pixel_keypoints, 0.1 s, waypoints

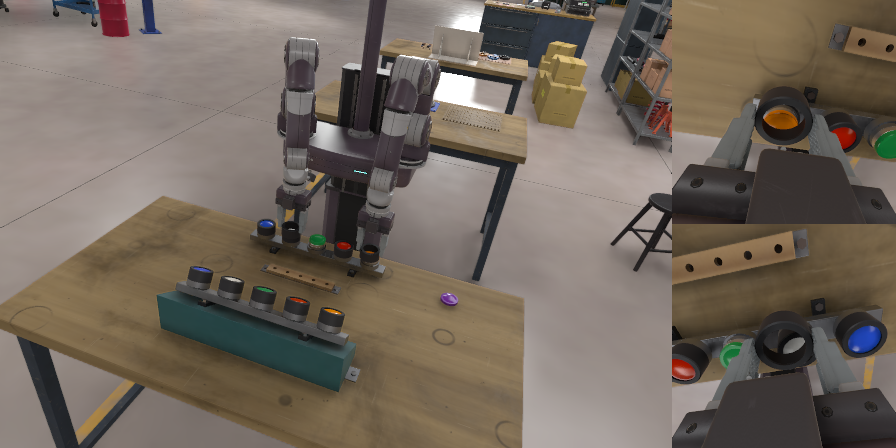R -135 3 1446, -11 84 53, -94 -26 23, 59. L 102 69 1385, -11 84 53, -94 -26 23, 58. Base. Camera 1752, 10 -84 -53

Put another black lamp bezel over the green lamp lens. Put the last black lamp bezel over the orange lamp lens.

R480458486488514488467505487 L540481499522529498544539500 B500500500
